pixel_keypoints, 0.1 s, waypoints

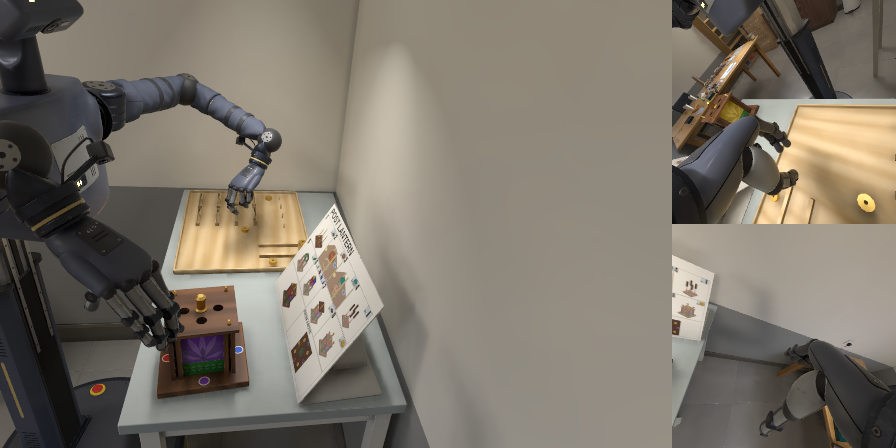R -254 114 549, -11 86 50, 96 23 -18, 96, tips 15 -12 123, 21 106 124, 4 106 125, -13 107 122, -28 104 102. L -293 -52 1349, -13 86 50, 54 -36 76, 34, tips 15 -22 125, 24 -71 125, 6 -71 125, -10 -40 66, -21 -39 60. Base. Camera 817, 11 -86 -50

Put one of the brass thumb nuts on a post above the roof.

R284512500256616498338653500t500500500 L409423539412468538401478539t500500500i500500500m500500500r500500500l500500500 B500500501
